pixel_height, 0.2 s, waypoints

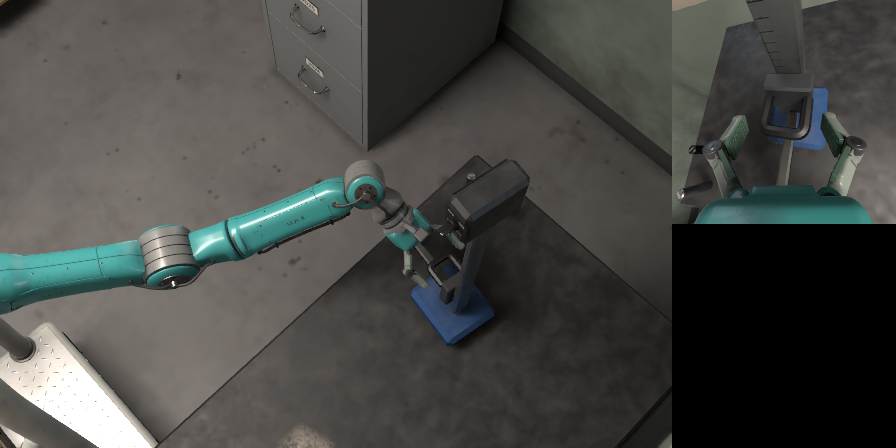R 154 1701 640, 64 62 -46, -68 18 -71, 90. Camera 1841, -3 92 39, 100 3 0

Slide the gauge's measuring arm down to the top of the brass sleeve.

R435257156499499501500
